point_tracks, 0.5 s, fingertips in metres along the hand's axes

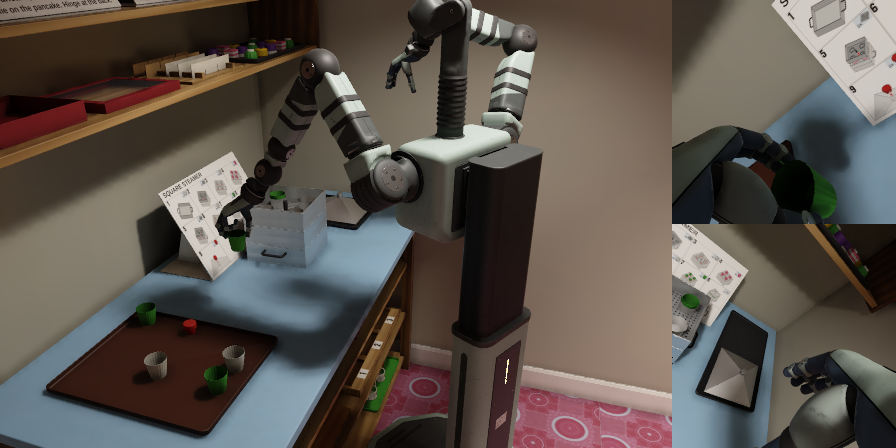R 191 -402 1700, 3 91 41, -66 -29 70, 81, tips 13 -10 103, 18 89 104, 3 90 105, -11 90 102. L -264 25 1533, 1 91 41, 100 0 -2, 44, tips 12 -10 105, 20 -66 106, 6 -67 106, -9 -34 54. Base. Camera 863, -3 -91 -42
0: (400.4, 44.3, 1.651)
1: (412.6, 88.7, 1.665)
2: (387.5, 84.5, 1.735)
3 thumb: (0.013, -0.010, 0.103)
4 index: (0.018, 0.089, 0.104)
5 middle: (0.003, 0.090, 0.105)
6 ring: (-0.011, 0.090, 0.102)
10: (231.6, 190.1, 1.483)
11: (247.5, 232.2, 1.532)
12: (223.6, 232.3, 1.534)
13 thumb: (0.012, -0.010, 0.105)
14 index: (0.020, -0.066, 0.106)
15 middle: (0.006, -0.067, 0.106)
16 ring: (-0.009, -0.034, 0.054)
base: (0.000, 0.000, 0.000)

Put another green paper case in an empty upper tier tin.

0: (400.6, 44.3, 1.651)
1: (412.7, 88.8, 1.665)
2: (387.6, 84.5, 1.735)
10: (257.5, 166.0, 1.573)
11: (270.3, 208.0, 1.612)
12: (251.3, 205.2, 1.633)
13 thumb: (0.013, -0.013, 0.105)
14 index: (0.021, -0.066, 0.106)
15 middle: (0.006, -0.065, 0.105)
